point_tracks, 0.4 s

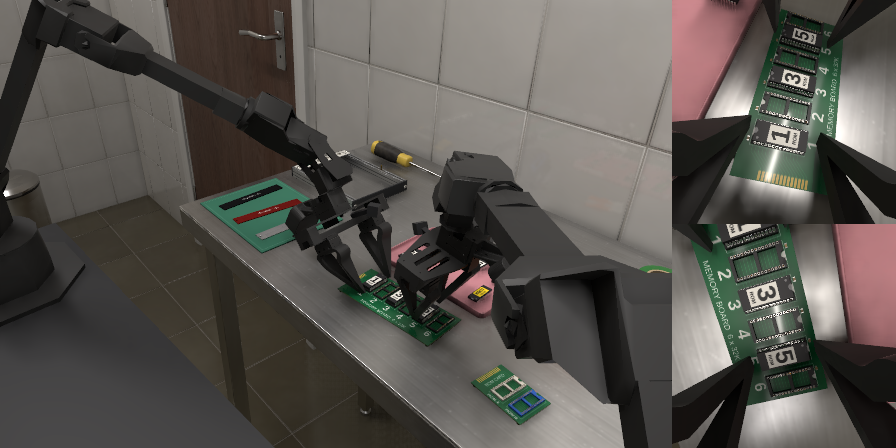R 121 104 705, -12 79 60, 73 -34 59, 47. L 50 76 771, 43 90 1, -72 35 -60, 51. Camera 473, 0 -86 -51
0: (452.1, 231.3, 0.633)
1: (411.7, 315.0, 0.685)
2: (444.3, 292.9, 0.725)
10: (333.9, 200.2, 0.769)
11: (352.5, 287.7, 0.749)
12: (386.9, 267.1, 0.792)

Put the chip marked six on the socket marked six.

0: (456.9, 216.6, 0.627)
1: (412.0, 299.6, 0.682)
2: (444.5, 278.6, 0.722)
10: (333.8, 200.2, 0.769)
11: (352.5, 287.7, 0.749)
12: (386.9, 267.1, 0.792)
